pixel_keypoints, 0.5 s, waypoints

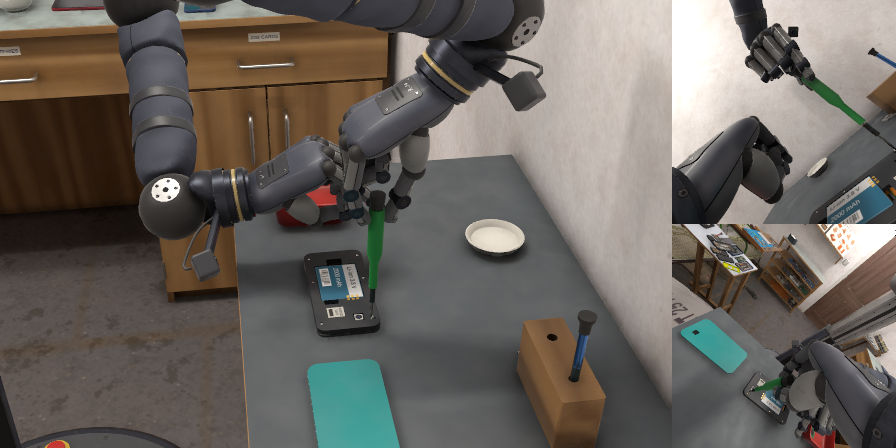R 42 -12 857, -4 80 60, -97 12 -22, 2, tips 16 36 125, 16 62 125, 7 45 63, -10 43 56, -21 40 52. L 41 -23 985, 85 29 44, -51 69 52, 0, tips 21 -44 81, 17 -48 124, 6 -44 74, -10 -40 66, -23 -38 60. Base. Camera 1489, -1 -83 -56

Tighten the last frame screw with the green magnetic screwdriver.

R552319499552479499535483500t501509497i502491497m500500500r500499499l501500500 L442416500t500500500i500500501m500500501r500500500l500500500 B500500500
